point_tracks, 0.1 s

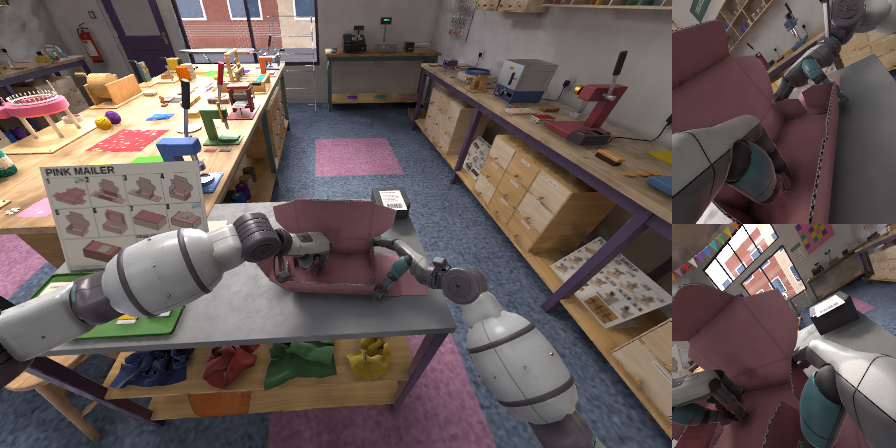R 90 114 717, -91 29 30, 4 -65 76, 119, tips -9 -29 138, 34 154 141, 5 150 151. L -54 127 731, 5 65 76, -79 49 -37, 0, tips 18 -53 151, 25 -64 155, 9 -55 79. Base. Head 0 42. Camera 605, 0 -75 -67
0: (408.2, 252.2, 0.682)
1: (368.0, 283.1, 0.665)
2: (365.2, 245.5, 0.770)
3: (-0.009, -0.029, 0.138)
4: (0.034, 0.154, 0.141)
5: (0.005, 0.150, 0.151)
10: (311.3, 242.3, 0.640)
11: (313.6, 268.4, 0.728)
12: (319.2, 264.6, 0.735)
13: (0.018, -0.053, 0.151)
14: (0.025, -0.064, 0.155)
15: (0.009, -0.055, 0.079)
base: (0.000, 0.000, 0.000)
head: (0.000, 0.733)

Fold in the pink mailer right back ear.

0: (406.3, 252.1, 0.685)
1: (366.6, 283.4, 0.668)
2: (363.5, 245.7, 0.773)
3: (-0.014, -0.027, 0.137)
4: (0.040, 0.152, 0.142)
5: (0.005, 0.150, 0.152)
10: (311.5, 247.2, 0.659)
11: (313.8, 272.3, 0.746)
12: (319.3, 268.5, 0.753)
13: (0.026, -0.082, 0.138)
14: (0.032, -0.031, 0.138)
15: (0.009, -0.056, 0.079)
